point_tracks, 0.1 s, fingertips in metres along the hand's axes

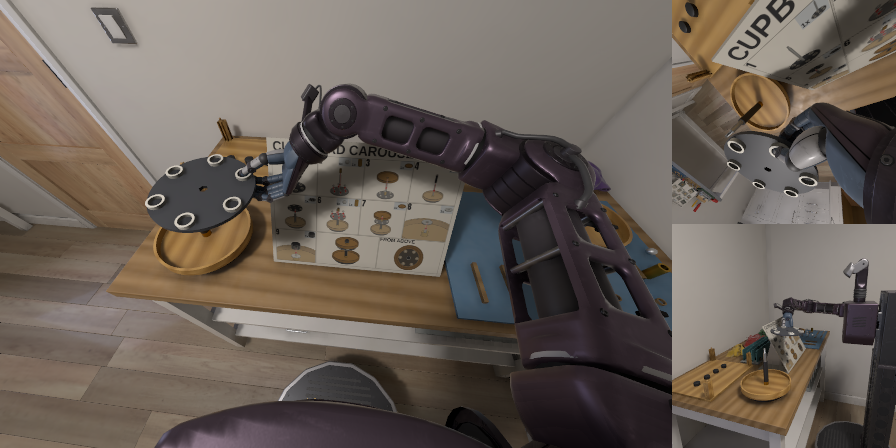R -156 -86 390, -99 15 -4, 5 57 82, 1, tips 14 36 102, 17 49 104, 3 49 104, -11 51 101, -23 52 91. Base. Head 6 52. Camera 521, 0 -62 -79
0: (313.7, 164.5, 0.395)
1: (243.1, 169.4, 0.382)
2: (247.6, 178.2, 0.399)
3 thumb: (0.014, 0.036, 0.102)
4 index: (0.017, 0.049, 0.104)
5 middle: (0.003, 0.049, 0.104)
6 ring: (-0.011, 0.051, 0.101)
7 little: (-0.023, 0.052, 0.091)
base: (0.000, 0.000, 0.000)
head: (0.098, 0.902)

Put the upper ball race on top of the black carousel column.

0: (286.7, 157.0, 0.409)
1: (218.0, 159.6, 0.398)
2: (223.2, 168.3, 0.415)
3 thumb: (0.018, 0.059, 0.089)
4 index: (0.017, 0.034, 0.098)
5 middle: (0.004, 0.041, 0.100)
6 ring: (-0.010, 0.049, 0.100)
7 little: (-0.023, 0.053, 0.091)
